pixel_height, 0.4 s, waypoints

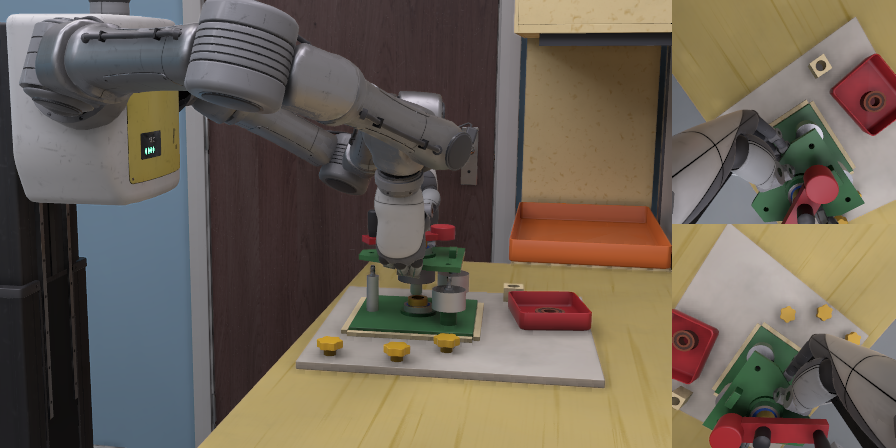R 117 296 1337, 16 53 83, -13 84 -52, 0, tips 17 43 133, 17 64 136, 7 49 68, -11 47 60. L 135 297 1433, -13 52 -84, -5 -85 -52, 5, tips 17 -42 133, 27 -63 136, 6 -63 136, -11 -46 61. Base. Camera 411, 0 18 98, 100 0 0

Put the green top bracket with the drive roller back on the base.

R416262112500500499500t503510496i504480492m500500500r500499500 L423248112501500498495t496490496i498511496m499514492r500501500 B500500500
